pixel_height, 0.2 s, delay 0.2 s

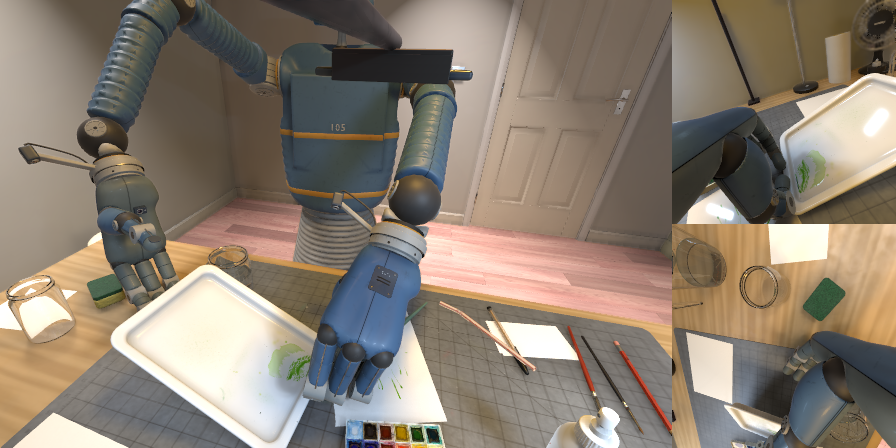R -304 333 434, 72 20 -67, -20 98 8, 135, tips 27 -6 198, 37 155 199, 7 156 200, -22 156 194. L -14 431 325, -32 95 -5, 23 12 97, 0, tips 29 -57 175, 33 -96 178, 11 -70 120, -18 -65 106. Camera 445, 1 45 89, 100 -2 0

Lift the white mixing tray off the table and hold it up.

R156282110t500499500i500500500m500500500r500500500 L319379000500500500511t498511506i500500500m500500500r500500500
